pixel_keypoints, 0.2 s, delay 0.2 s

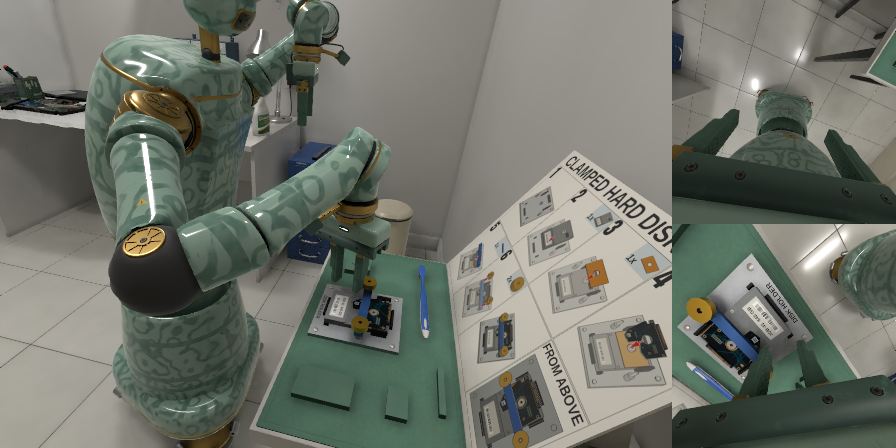R 19 94 596, -7 88 46, -80 -32 51, 33. L -75 -265 853, -7 88 46, -5 46 -89, 110. Base. Camera 397, 7 -88 -47

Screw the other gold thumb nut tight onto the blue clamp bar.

R524476542530576540506559537 L470256500 B500500500
